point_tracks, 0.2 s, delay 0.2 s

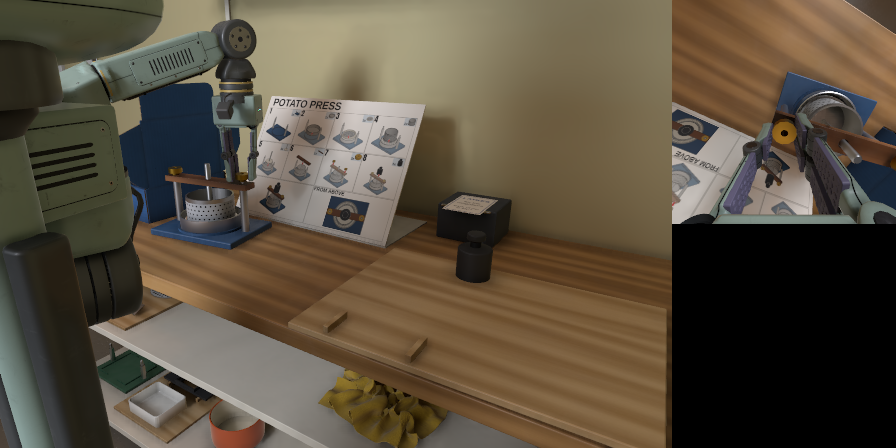R -188 -107 962, 0 94 33, -99 -4 13, 27. Base. Camera 356, 0 -94 -33
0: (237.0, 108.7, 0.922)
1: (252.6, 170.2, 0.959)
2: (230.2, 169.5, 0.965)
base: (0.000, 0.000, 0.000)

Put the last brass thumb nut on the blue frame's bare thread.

0: (237.1, 109.2, 0.923)
1: (251.4, 172.3, 0.946)
2: (231.8, 168.5, 0.979)
